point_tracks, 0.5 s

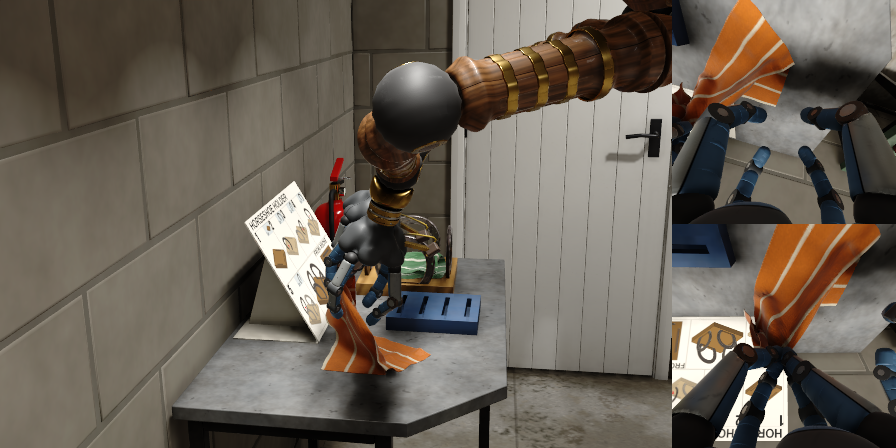R 17 94 1642, -43 84 32, -76 -16 -63, 4, tips 0 -14 179, 7 -2 183, -1 10 181, -14 0 180. L 34 150 1482, -27 89 38, 72 44 -53, 71, tips 0 46 179, 46 -1 179, -1 -45 179, -45 0 179. Base. Camera 682, -3 -97 -26
0: (369.2, 219.5, 1.603)
1: (347.6, 268.9, 1.649)
2: (338.9, 267.5, 1.635)
3: (0.000, -0.014, 0.179)
4: (0.007, -0.002, 0.183)
5: (-0.001, 0.010, 0.181)
6: (-0.014, 0.000, 0.180)
10: (371.4, 247.2, 1.437)
11: (371.2, 315.5, 1.458)
12: (335.4, 291.2, 1.506)
13: (0.000, 0.046, 0.179)
14: (0.046, -0.001, 0.179)
15: (-0.001, -0.045, 0.179)
16: (-0.045, 0.000, 0.179)
base: (0.000, 0.000, 0.000)

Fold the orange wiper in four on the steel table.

0: (369.1, 219.5, 1.603)
1: (346.8, 268.7, 1.648)
2: (339.5, 267.6, 1.636)
3: (0.000, -0.007, 0.175)
4: (-0.007, 0.000, 0.176)
5: (0.001, -0.004, 0.174)
6: (-0.003, 0.000, 0.174)
10: (384.6, 249.2, 1.445)
11: (393.4, 314.1, 1.478)
12: (352.1, 295.4, 1.515)
13: (0.000, 0.045, 0.179)
14: (0.045, 0.000, 0.179)
15: (0.000, -0.045, 0.179)
16: (-0.044, 0.000, 0.179)
